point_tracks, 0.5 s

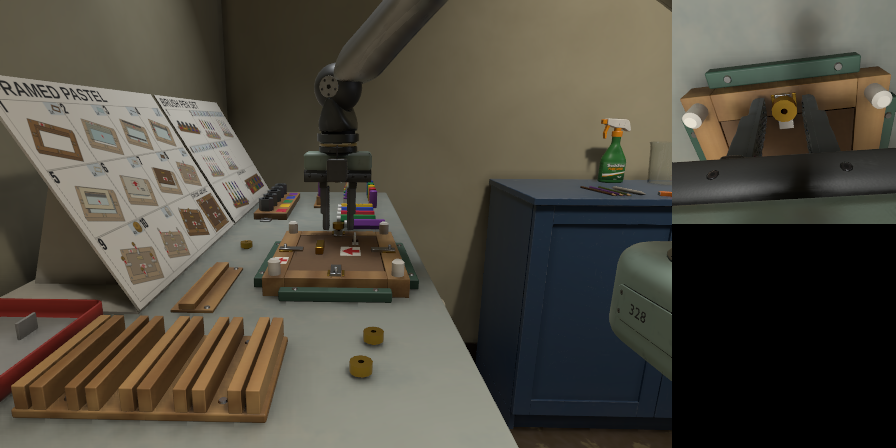R 4 -3 754, 0 97 24, 100 1 -5, 30. Base. Camera 219, 0 -97 -23
0: (337.2, 151.6, 0.725)
1: (322.9, 221.3, 0.755)
2: (351.8, 221.6, 0.752)
base: (0.000, 0.000, 0.000)

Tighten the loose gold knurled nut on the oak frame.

0: (337.1, 151.2, 0.725)
1: (332.7, 222.0, 0.747)
2: (341.6, 220.3, 0.760)
